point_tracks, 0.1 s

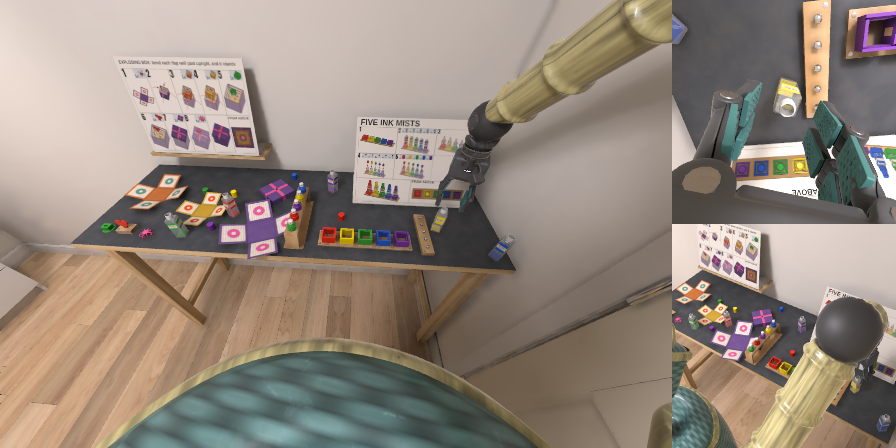R 345 -72 668, 1 68 73, -90 -32 30, 54. Camera 573, 0 -69 -73
0: (468.0, 163.6, 0.580)
1: (464.0, 202.5, 0.656)
2: (437.9, 195.4, 0.679)

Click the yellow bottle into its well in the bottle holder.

0: (466.2, 166.5, 0.586)
1: (462.4, 204.6, 0.663)
2: (436.6, 197.5, 0.686)
